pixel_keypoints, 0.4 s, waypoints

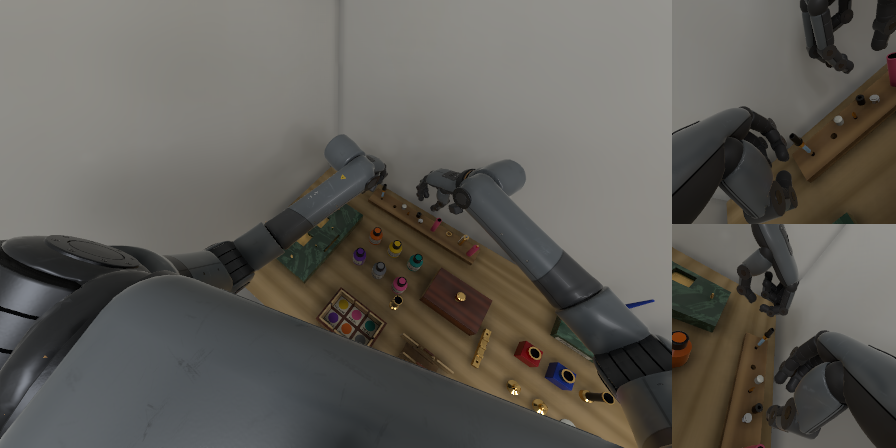R 261 -64 730, 1 49 87, -49 -76 43, 26, tips 17 25 123, 25 68 125, 6 68 124, -13 40 67. L 103 -112 785, 0 51 86, -70 61 -36, 2, tips 17 -33 108, 25 -60 109, 6 -44 75, -13 -40 67. Base. Head 20 60. Camera 729, 0 -50 -87

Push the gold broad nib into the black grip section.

R645454452632505456616483460t500500500i500500500m500500501r500500500 L582435530570478522573466530t499500500i500500500m500500501r500500499 B500500500 E499500
